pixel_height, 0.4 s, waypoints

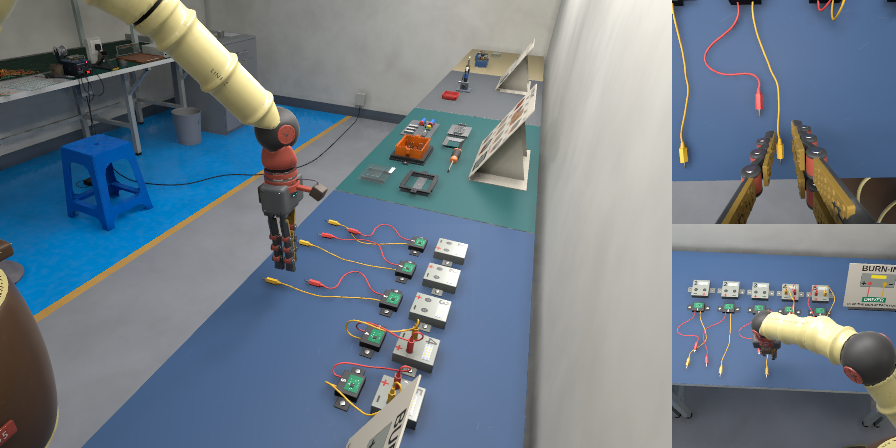R -76 550 801, 7 100 -3, -36 -1 -93, 20. Base. Camera 639, 2 50 87, 100 -5 0

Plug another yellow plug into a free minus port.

R277268045508500520500 B500500500
